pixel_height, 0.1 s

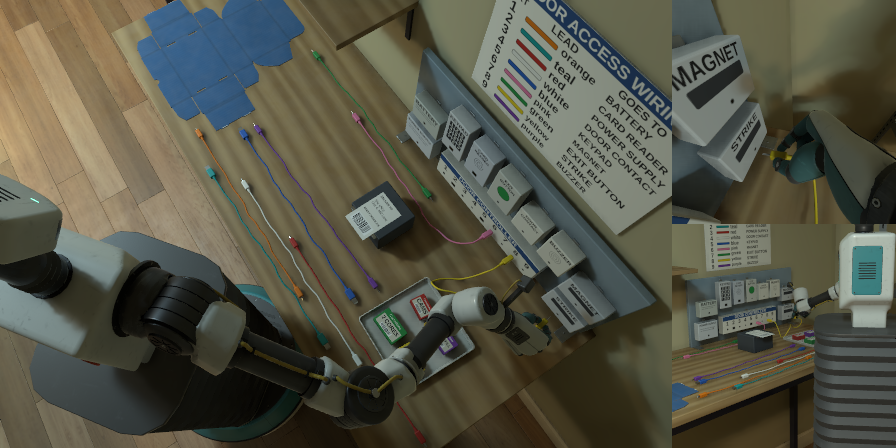R 408 1156 193, 55 77 34, 53 0 -85, 1, tips 15 34 124, 16 57 126, 6 45 63, -10 43 55, -22 42 51. Base. Camera 1216, -4 93 36, 100 5 0

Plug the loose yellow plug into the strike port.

R543324059500513501499t502513496i502486495m500500501r499500500l500500500 B500500500
